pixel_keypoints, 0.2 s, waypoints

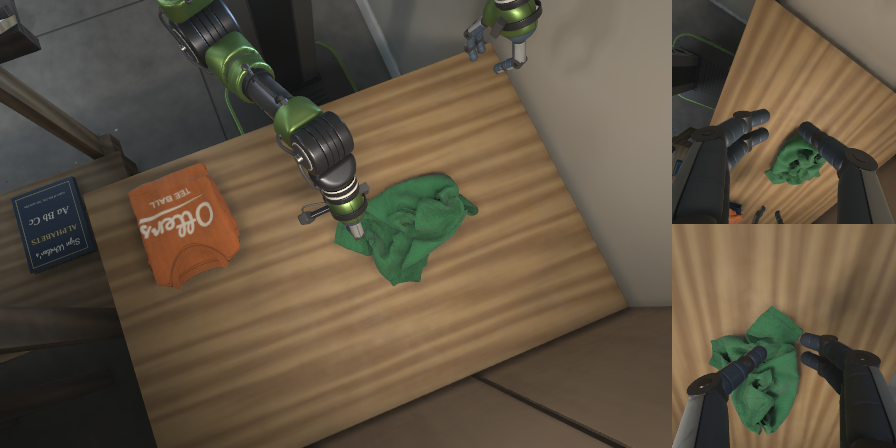R 15 -18 857, 0 20 98, -50 -85 17, 36, tips 0 -27 145, 12 26 146, -12 26 146. L 288 -312 811, 3 24 97, 73 66 -18, 32, tips 0 25 146, 12 -24 147, -12 -24 146. Base. Camera 973, 0 -19 -98

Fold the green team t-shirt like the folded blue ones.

R508470522515510518499472519t500500500i500500500m500500500 L674184500662265499639239501t500500500i500500500m500500500 B500500500
